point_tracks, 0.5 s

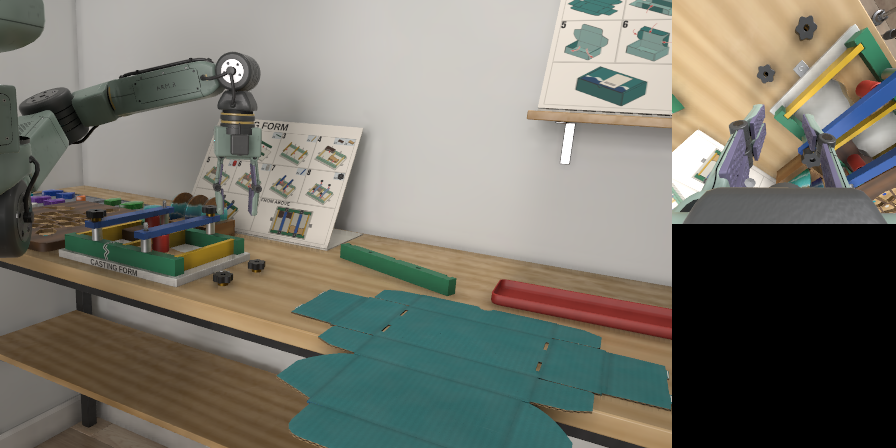R -191 -37 1061, -5 98 21, -96 1 -28, 48. Base. Camera 1173, 6 -97 -22
0: (236.5, 140.6, 1.035)
1: (253.5, 203.5, 1.070)
2: (217.6, 203.6, 1.051)
base: (0.000, 0.000, 0.000)

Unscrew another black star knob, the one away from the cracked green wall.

0: (210.9, 134.7, 1.086)
1: (221.0, 197.5, 1.090)
2: (200.4, 192.4, 1.133)
